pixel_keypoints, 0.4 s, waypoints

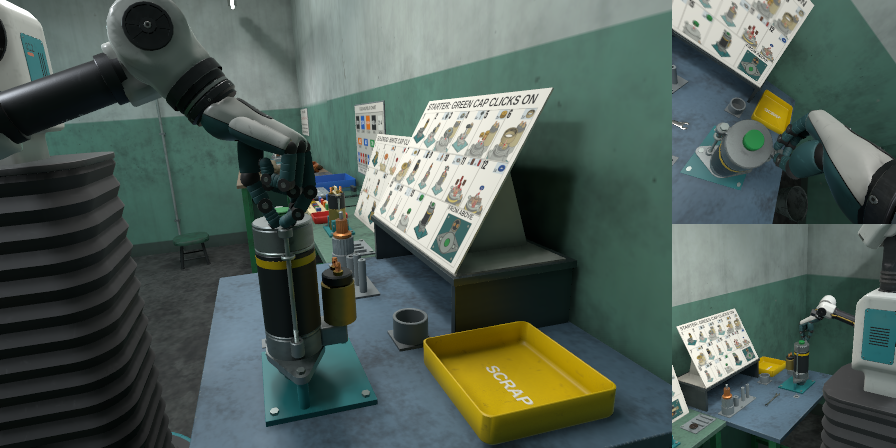R -62 -9 479, 9 97 24, 99 -11 6, 0, tips 16 38 124, 24 56 126, 6 51 123, -10 40 59, -21 40 53. Base. Camera 361, -7 -96 -25

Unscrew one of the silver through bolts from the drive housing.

R433330500439492488453487513t499511496i498493498m500499499r500501498l500501498 B500500500
